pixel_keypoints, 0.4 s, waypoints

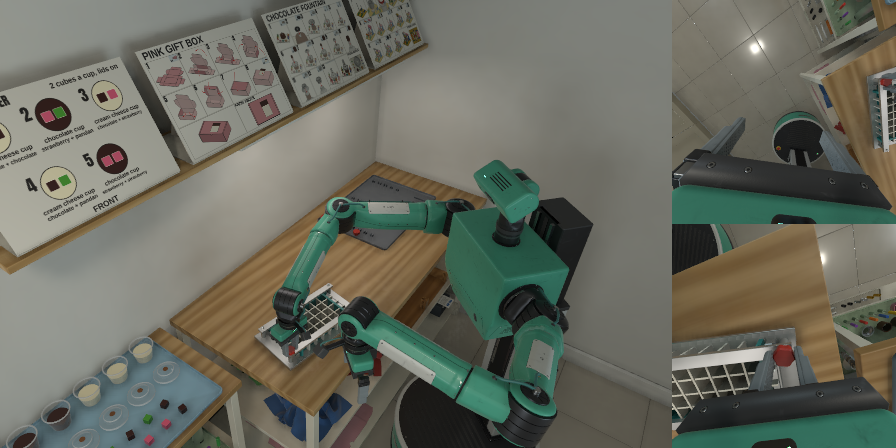R -144 394 1586, -2 81 59, -68 42 -60, 29. L 45 370 1209, -2 81 59, -25 -58 78, 110. Base. Camera 1329, 2 -81 -59

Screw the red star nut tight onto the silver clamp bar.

R453645500456682494451686506 L520678500511696500525761500 B500500500
